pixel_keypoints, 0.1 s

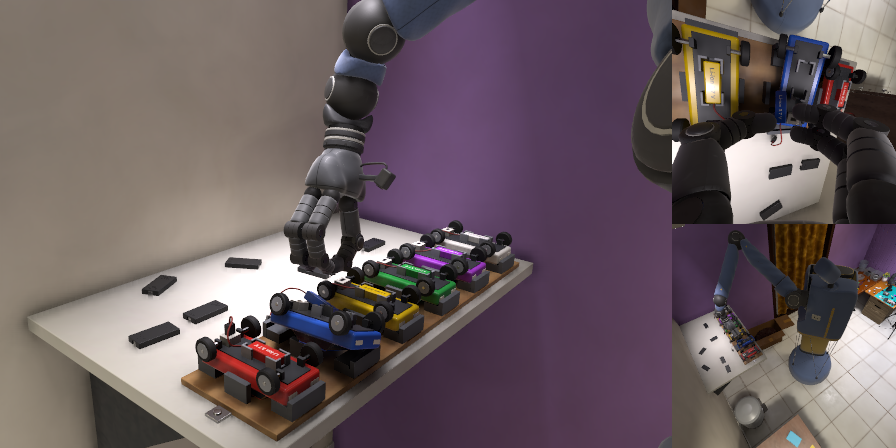R -16 69 827, -15 99 -7, -51 -14 -85, 17, tips 0 -20 158, 15 19 160, -15 19 160. Base. Camera 1231, 3 -95 -31

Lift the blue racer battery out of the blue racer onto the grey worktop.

R503452505496575500484572500t500500499i500500500m500500500
